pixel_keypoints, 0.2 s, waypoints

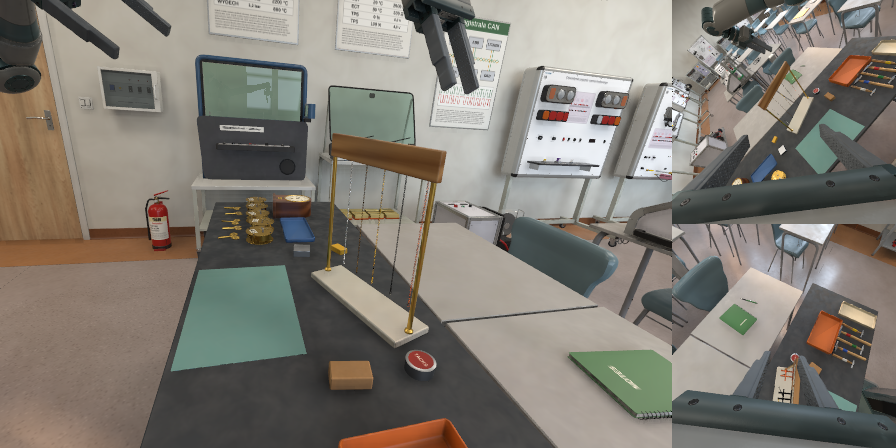R 206 -236 538, 21 97 -10, -83 12 -55, 50. L -365 -346 598, 77 59 26, -29 68 -68, 128. Camera 424, 7 -94 -33

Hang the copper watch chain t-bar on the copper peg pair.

R604191497 L241148500273239500329205500
